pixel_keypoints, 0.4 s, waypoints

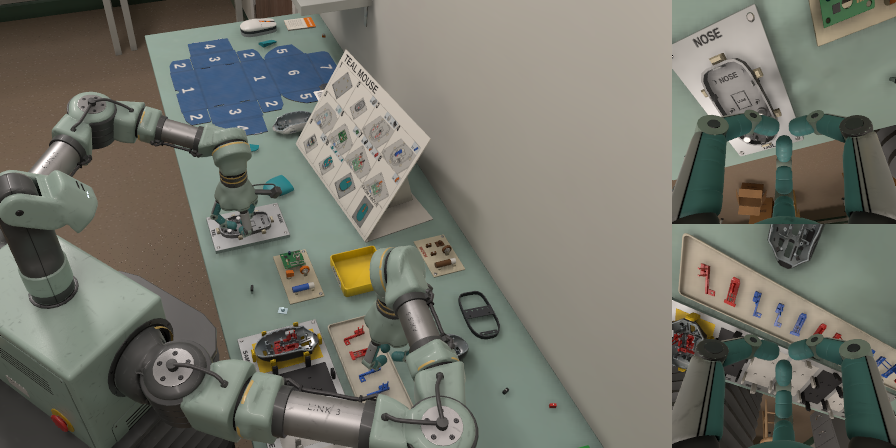R 95 244 1241, -1 71 70, 27 68 -68, 13, tips 0 -14 132, 12 7 132, -13 7 133. L -224 10 1586, -1 71 70, 48 62 -62, 13, tips 0 14 132, 13 -7 132, -12 -7 132. Base. Camera 1175, 1 -71 -70

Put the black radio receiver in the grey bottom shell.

R555637500548684501554710498t500500500i500500500m500500500 L399519430407583433401568435t500500500i500500500m501501500 B500500500
